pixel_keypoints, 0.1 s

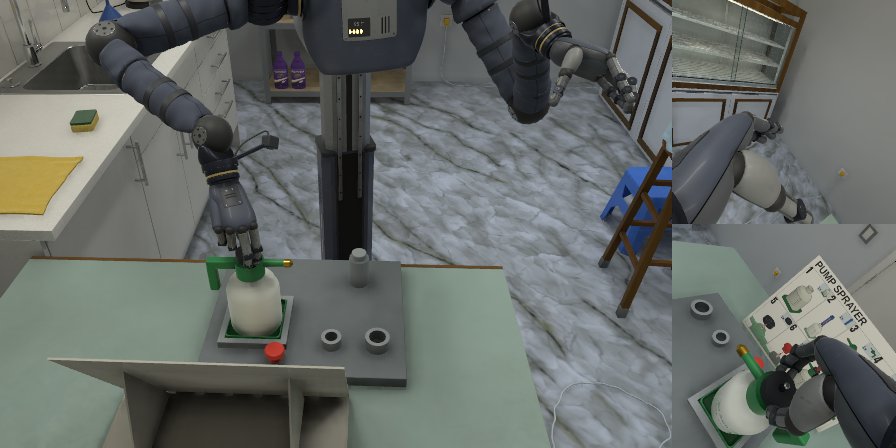R -165 51 1089, 2 80 60, 37 55 -75, 39, tips 14 19 124, 24 73 126, 6 73 126, -10 43 56, -22 42 51. L 427 -208 977, -16 92 -37, -95 -5 30, 96, tips 15 12 123, 21 -106 124, 4 -106 125, -13 -107 122, -28 -104 102. Base. Camera 899, -2 -81 -59

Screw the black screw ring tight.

R405460500413529496410551504t502518496i499491499m500491497r500500500l500500500 L752228500 B500500500
